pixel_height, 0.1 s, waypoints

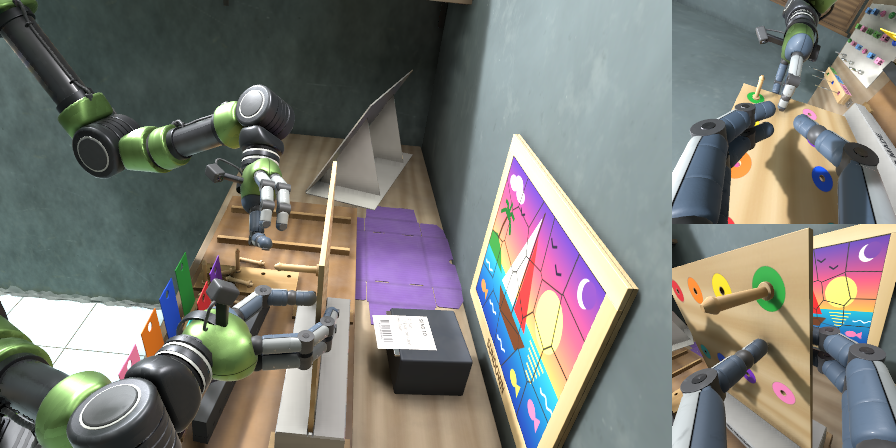R 10 386 457, 85 0 53, 53 0 -85, 29, tips 0 -25 145, 12 22 147, -12 22 146. L -59 365 595, 23 10 -97, -27 96 3, 18, tips 0 18 146, 12 -17 147, -12 -17 147. Base. Camera 614, 5 50 86, 100 -9 0

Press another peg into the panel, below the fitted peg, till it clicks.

R314312228500502500499t500500500i500500500m500501501 L250224211478480531499t500500499i500500500m500499500 B500500500
